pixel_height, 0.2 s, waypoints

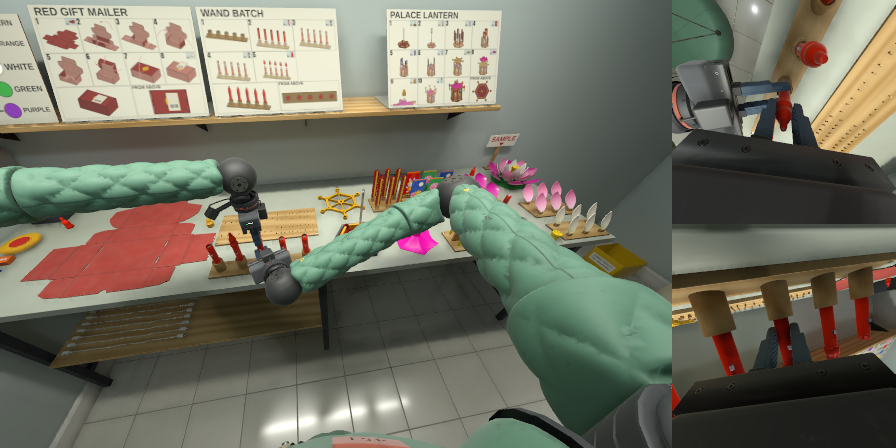R -231 536 468, -52 31 80, -84 0 -54, 18. L -234 480 471, 0 100 -1, -34 1 94, 22. Base. Camera 609, 0 67 75, 100 0 0

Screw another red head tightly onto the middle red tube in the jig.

R261251072500500500482 L257238128500556500497 B500500500
